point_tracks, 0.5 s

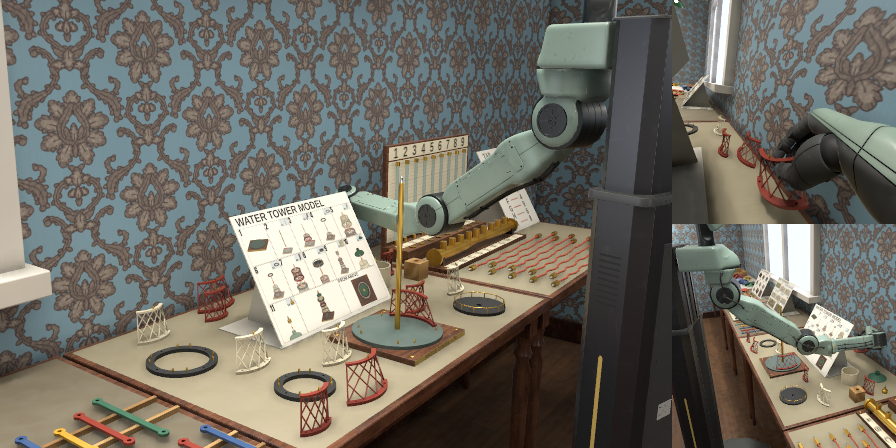R -158 74 1869, -38 86 -35, -89 -44 -12, 0, tips 20 50 147, 31 70 149, 8 61 149, -14 52 68. Base. Camera 1348, 1 -98 -22
0: (293.0, 212.1, 1.910)
1: (278.3, 252.6, 1.870)
2: (271.5, 249.3, 1.868)
3: (0.020, 0.050, 0.147)
4: (0.031, 0.070, 0.149)
5: (0.008, 0.061, 0.149)
6: (-0.014, 0.052, 0.068)
base: (0.000, 0.000, 0.000)

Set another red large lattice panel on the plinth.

0: (315.8, 183.2, 1.914)
1: (296.3, 222.8, 1.892)
2: (290.0, 218.8, 1.889)
3: (0.021, 0.063, 0.142)
4: (0.030, 0.064, 0.147)
5: (0.007, 0.055, 0.146)
6: (-0.014, 0.051, 0.068)
